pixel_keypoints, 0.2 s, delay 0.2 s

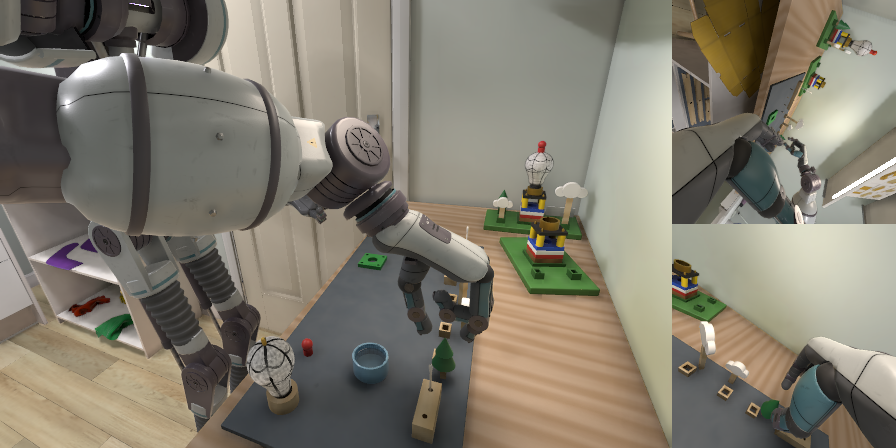R 145 134 460, 10 92 39, 92 6 -38, 19, tips 22 30 153, 23 85 155, 9 54 93. L -76 -94 907, 6 -27 -96, -64 -75 17, 119, tips 21 14 152, 30 -130 154, 6 -130 154. Base. Camera 415, -7 -91 -40

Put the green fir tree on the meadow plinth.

R610539506t500500500i500500500m500500500 L471467500t500500500 B500500500
